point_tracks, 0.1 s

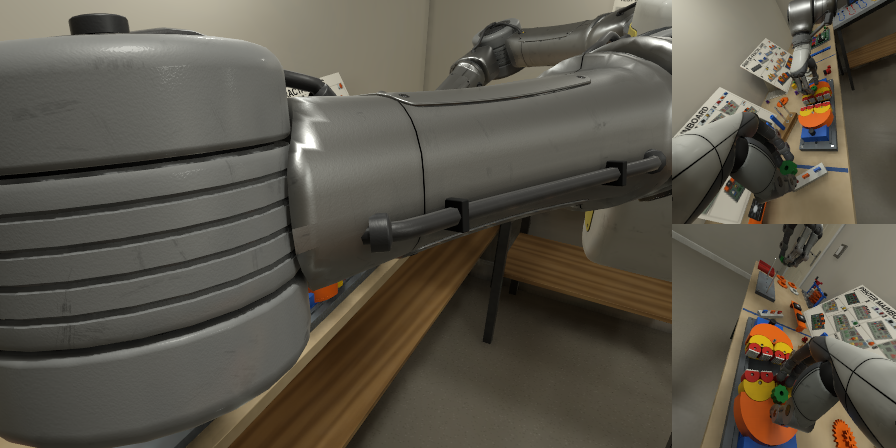R 14 15 971, 1 89 46, -84 26 -47, 34, tips 14 25 134, 25 76 135, 6 75 135, -11 44 71. L -139 55 668, 0 89 45, 6 45 -89, 16, tips 16 -33 134, 26 -66 135, 7 -66 135, -11 -47 60. Base. Camera 533, 0 -89 -45
0: (341.9, 172.5, 0.915)
1: (353.9, 226.9, 0.983)
2: (330.4, 234.4, 0.958)
3: (0.014, 0.025, 0.134)
4: (0.025, 0.076, 0.135)
5: (0.006, 0.075, 0.135)
6: (-0.011, 0.044, 0.071)
10: (220.6, 179.9, 0.614)
11: (228.3, 271.6, 0.652)
12: (231.7, 257.2, 0.685)
13: (0.016, -0.033, 0.134)
14: (0.026, -0.066, 0.135)
15: (0.007, -0.066, 0.135)
16: (-0.011, -0.047, 0.060)
base: (0.000, 0.000, 0.000)

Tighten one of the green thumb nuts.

0: (341.1, 170.6, 0.917)
1: (349.8, 224.0, 0.991)
2: (332.9, 234.5, 0.952)
3: (0.015, 0.025, 0.134)
10: (220.1, 180.2, 0.614)
11: (228.6, 268.8, 0.659)
12: (230.5, 260.5, 0.677)
13: (0.011, -0.049, 0.129)
14: (0.024, -0.058, 0.132)
15: (0.007, -0.059, 0.133)
16: (-0.012, -0.046, 0.060)
